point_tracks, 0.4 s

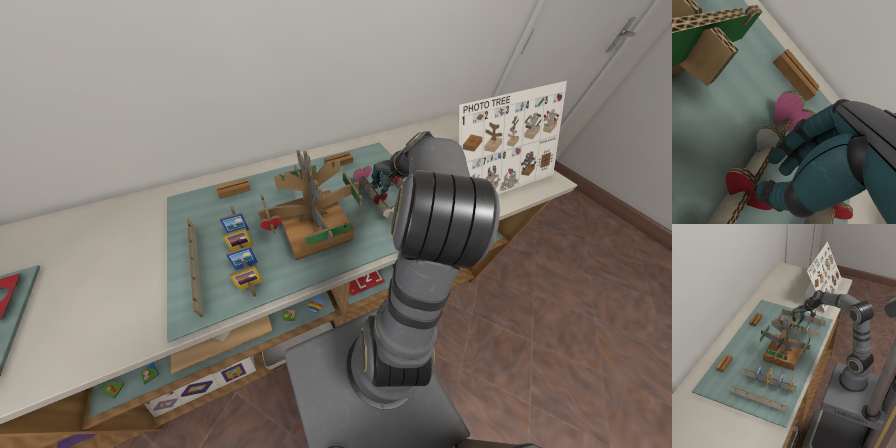R 130 -105 719, 0 63 78, -41 -71 58, 16, tips 12 25 104, 18 54 105, 3 54 105. Base. Head -23 51. Camera 577, 0 -63 -78
0: (385.7, 152.0, 0.626)
1: (382.5, 191.0, 0.709)
2: (376.1, 183.3, 0.730)
3: (0.012, 0.025, 0.104)
4: (0.018, 0.054, 0.105)
5: (0.003, 0.054, 0.105)
base: (0.000, 0.000, 0.000)
head: (-0.405, 0.888)

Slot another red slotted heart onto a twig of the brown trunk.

0: (384.4, 160.3, 0.641)
1: (381.4, 197.5, 0.724)
2: (375.3, 189.7, 0.745)
head: (-0.403, 0.887)
